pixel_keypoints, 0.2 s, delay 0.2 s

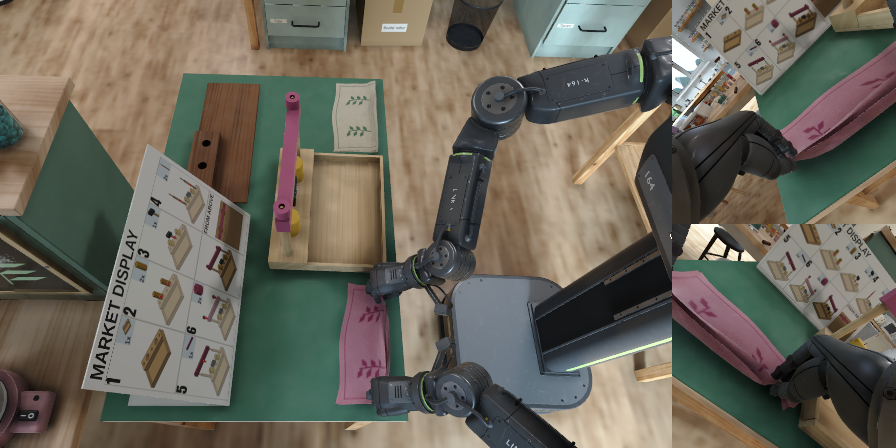R 93 155 889, -9 47 88, -100 -5 -7, 0, tips 12 29 106, 21 41 105, 6 41 106, -9 36 47, -18 35 43. L 87 321 797, -8 47 88, 100 5 7, 0, tips 11 -30 105, 20 -41 105, 4 -41 106, -9 -36 47, -18 -35 43. Base. Camera 1644, 4 -47 -88

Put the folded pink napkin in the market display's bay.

R555574488548605489539604489t502520493i497494497m499492496r500500500l500500500 L559735490550748492540747491t502483494i497508497m501508496r500500500l500500500 B500500500
